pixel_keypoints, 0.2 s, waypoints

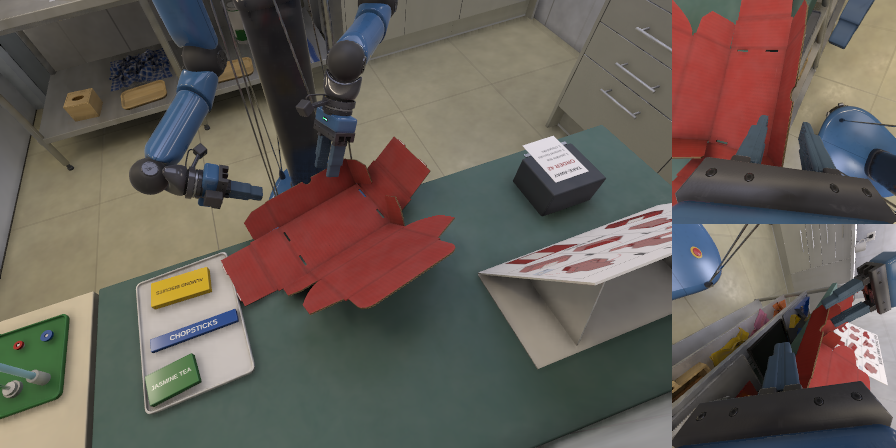R -183 -71 857, 90 12 42, 41 -57 -71, 0. L -20 -129 837, -18 86 48, -50 -50 71, 44. Base. Camera 1514, -10 -55 -83

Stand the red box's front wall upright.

R366440500 L499351513486423501493434524 B500500500
